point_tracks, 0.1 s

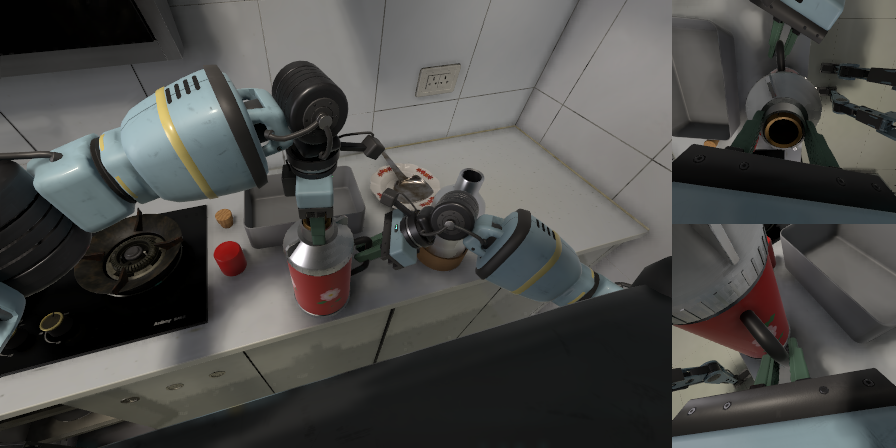R 55 60 620, -70 36 62, 18 -75 64, 14. L -29 -2 488, 1 65 76, 6 76 -65, 54. Base. Head -16 49. Camera 610, 0 -65 -76
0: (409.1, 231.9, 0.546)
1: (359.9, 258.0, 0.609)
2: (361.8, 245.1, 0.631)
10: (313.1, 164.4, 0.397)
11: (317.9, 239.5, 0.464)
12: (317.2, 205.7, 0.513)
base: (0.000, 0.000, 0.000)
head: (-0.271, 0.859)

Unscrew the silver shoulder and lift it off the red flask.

0: (409.3, 232.4, 0.546)
1: (360.5, 255.6, 0.614)
2: (361.7, 248.0, 0.627)
10: (312.3, 163.5, 0.397)
11: (325.9, 235.2, 0.468)
12: (308.6, 209.7, 0.506)
